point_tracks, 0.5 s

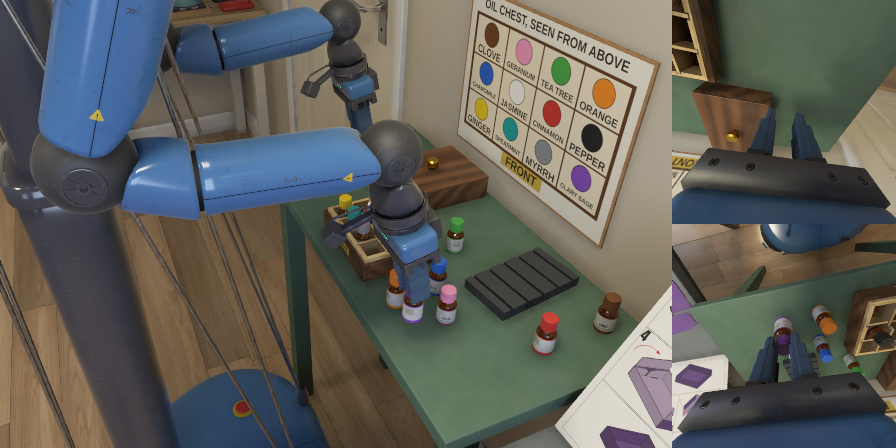R 107 85 821, 21 74 64, -38 -54 75, 20. L 51 -185 1174, 21 74 64, -39 -54 75, 25. Base. Camera 657, -1 -81 -59
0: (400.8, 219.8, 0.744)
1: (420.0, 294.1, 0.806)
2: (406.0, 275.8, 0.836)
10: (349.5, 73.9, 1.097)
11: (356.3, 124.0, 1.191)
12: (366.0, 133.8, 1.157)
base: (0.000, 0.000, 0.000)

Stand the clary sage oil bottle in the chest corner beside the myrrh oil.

0: (378.7, 150.7, 0.777)
1: (395.2, 223.3, 0.846)
2: (388.8, 215.6, 0.861)
10: (349.4, 73.9, 1.097)
11: (356.3, 124.0, 1.191)
12: (365.9, 133.7, 1.157)
